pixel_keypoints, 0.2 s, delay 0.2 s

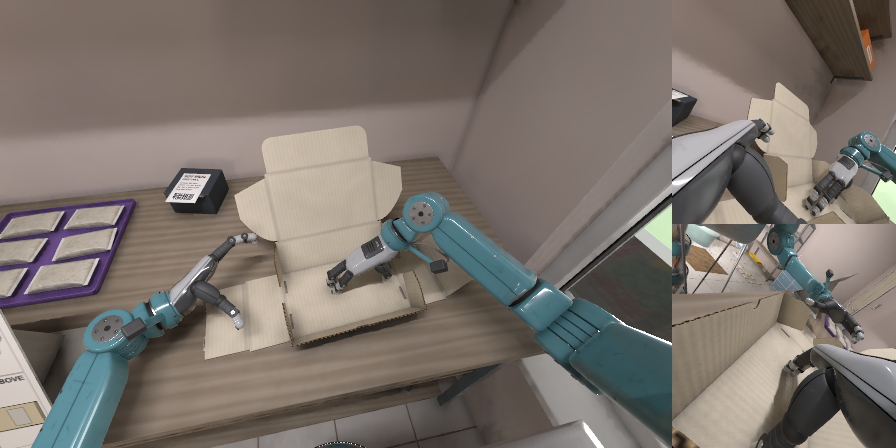R 53 129 616, -4 63 77, -97 15 -18, 96, tips 15 -13 122, 21 105 124, 4 106 125. L -154 101 524, 97 11 20, 0 87 -48, 96, tips 15 36 107, 21 -129 107, 4 -127 110. Base. Head -11 48. Camera 556, 0 -67 -74

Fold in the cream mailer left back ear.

R529548521547585514499599518t501505501i500500500m499496501 L352571506417624506424535505t500500499i500500500m500496499 B500500500 E500500
